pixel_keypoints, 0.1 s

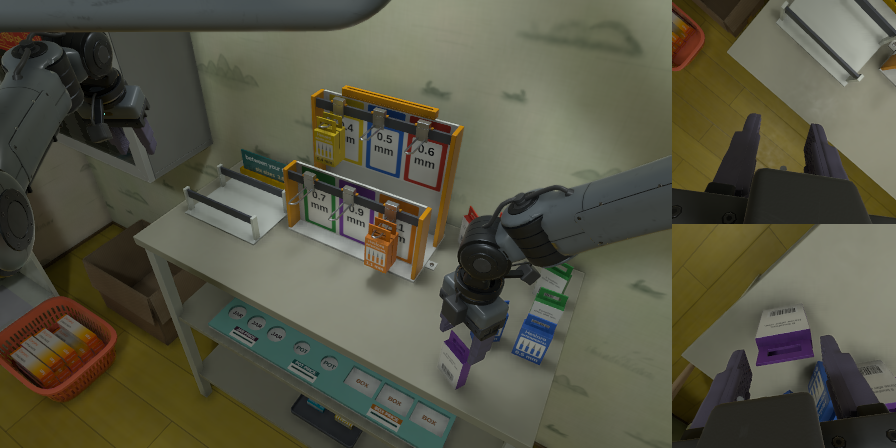R 209 191 763, 1 76 65, -46 -57 68, 62. L -361 -144 837, 2 49 87, 100 0 -2, 40. Base. Camera 753, -1 -76 -65

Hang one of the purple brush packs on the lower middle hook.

R634616528636711529607660522 L272309500 B500500500
